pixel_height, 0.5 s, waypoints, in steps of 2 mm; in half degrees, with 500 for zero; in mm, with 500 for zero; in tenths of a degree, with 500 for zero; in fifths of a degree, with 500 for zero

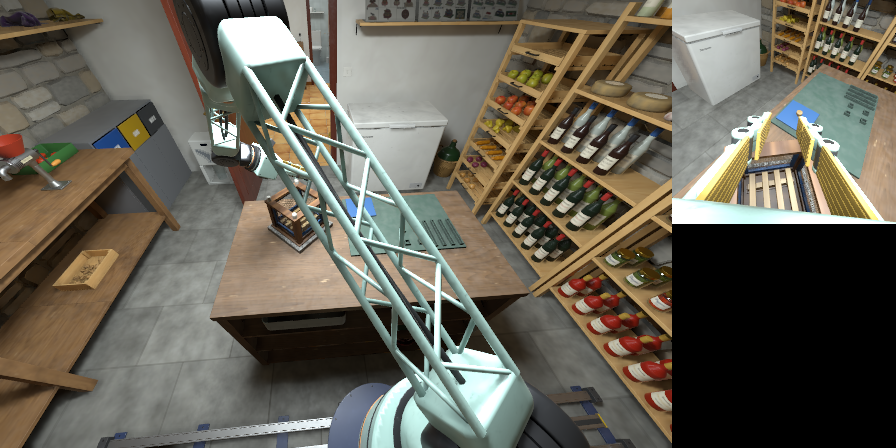R -132 564 831, 67 58 46, 57 -1 -82, 46. Base. Head -5 47. Camera 1707, 0 73 69, 100 0 0

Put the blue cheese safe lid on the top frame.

R342178540461500556500 B500500500 E500500
